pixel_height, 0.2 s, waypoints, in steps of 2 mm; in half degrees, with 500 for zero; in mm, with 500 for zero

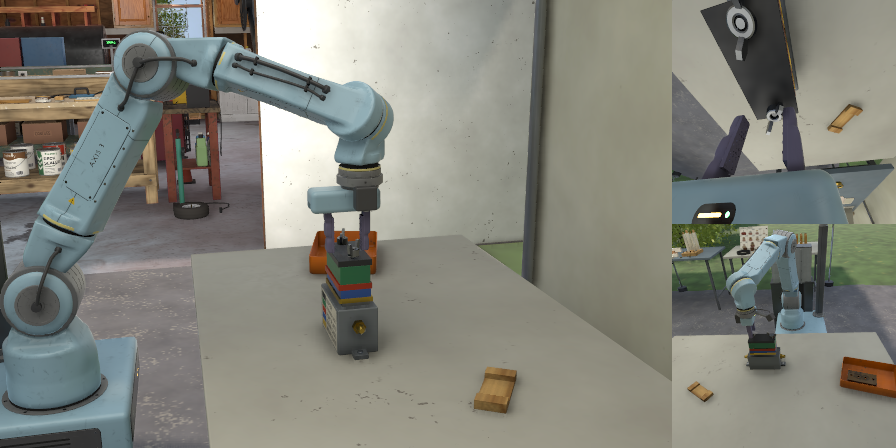R 32 318 1111, 0 100 1, 98 0 21, 41. Camera 1292, 0 25 97, 100 2 0

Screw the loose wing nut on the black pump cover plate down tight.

R360240489
